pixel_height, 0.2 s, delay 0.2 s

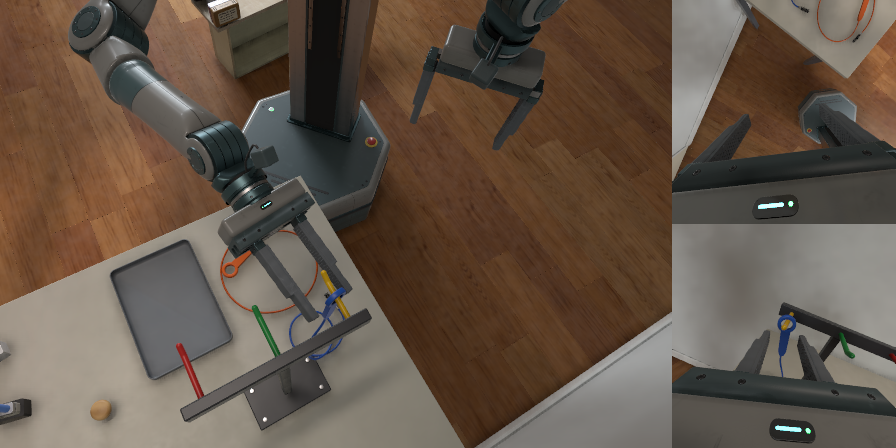R 32 623 183, 61 25 -75, -74 -17 -66, 52. L 239 593 465, 0 100 0, -95 0 32, 128. Camera 889, 7 90 43, 100 -7 0

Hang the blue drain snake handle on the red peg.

R331307263500500500500 L456126297500500500500
